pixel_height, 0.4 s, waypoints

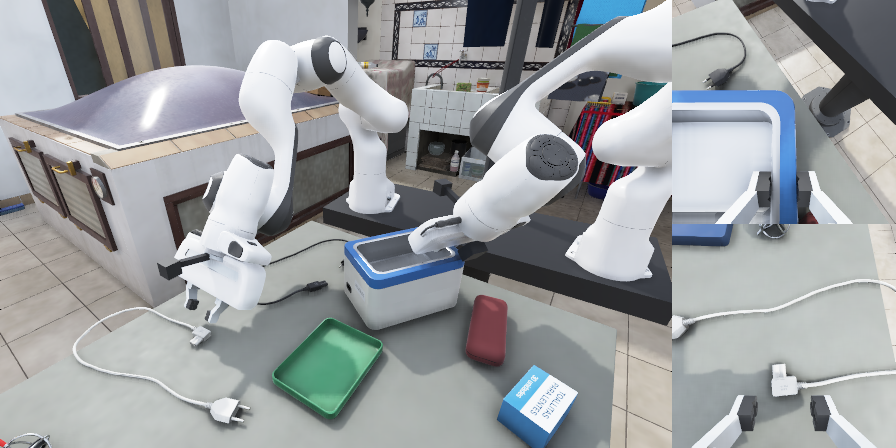R -242 417 476, -34 81 -49, -82 0 57, 44. L 215 356 590, -22 80 56, 93 0 36, 20. Camera 475, 0 46 89, 100 1 0

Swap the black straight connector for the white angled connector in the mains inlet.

R196327026498489501500 L445243119500500500480
